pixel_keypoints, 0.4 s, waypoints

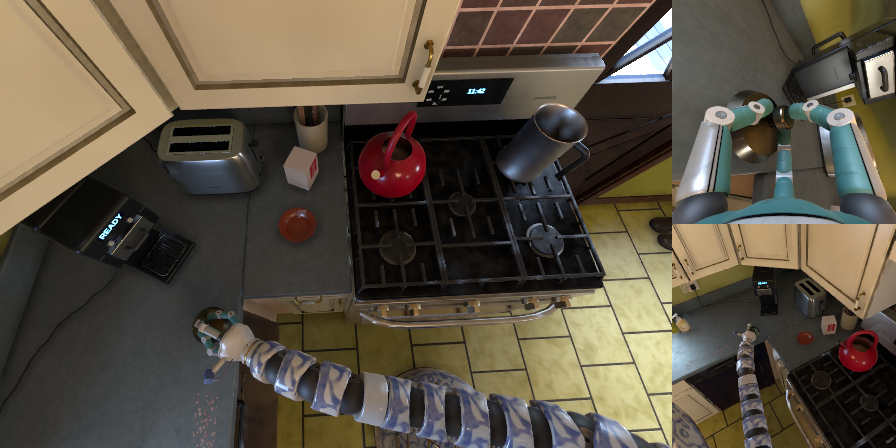R -336 257 731, -88 -26 39, 23 -96 -12, 25, tips 0 -23 146, 13 7 143, -20 12 146. Camera 1775, 1 -38 -92

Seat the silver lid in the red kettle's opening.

R447631446406609451409592454t500508496i498499499m508491496
